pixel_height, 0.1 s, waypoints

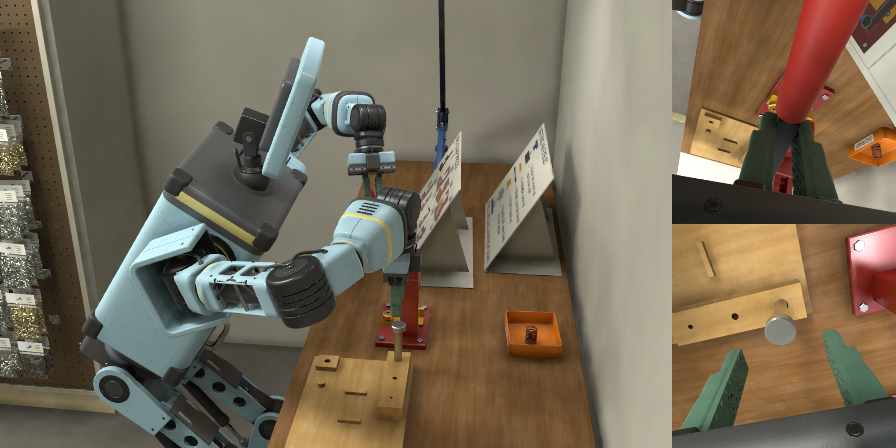R 101 865 1482, 1 100 0, 17 0 99, 60. L 70 825 1883, 4 87 -49, 100 1 10, 14. Base. Camera 1041, -1 42 91, 100 3 0

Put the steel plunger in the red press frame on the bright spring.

R397309158499500500500 L373202217500500500486 B500500500
